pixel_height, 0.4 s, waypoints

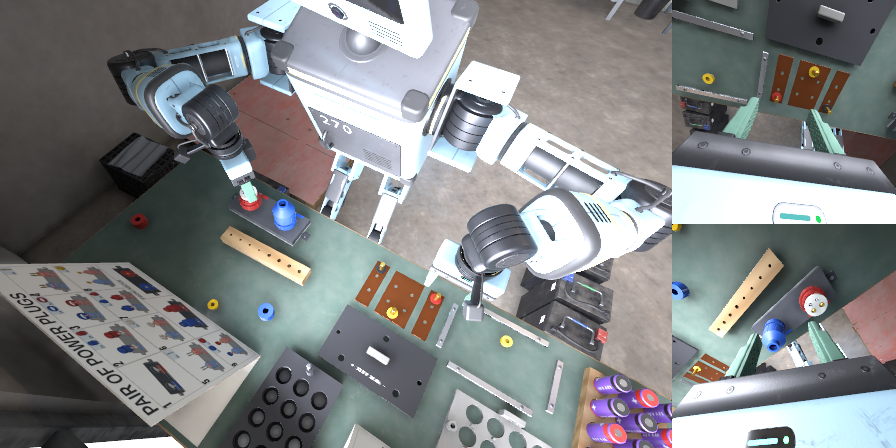R -190 577 464, 7 100 4, -50 0 87, 66. L 236 580 219, -1 100 1, -86 -1 51, 68. Base. Camera 754, 3 85 53, 100 -3 0

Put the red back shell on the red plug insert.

R198187178504558488500 L448289174 B500500500
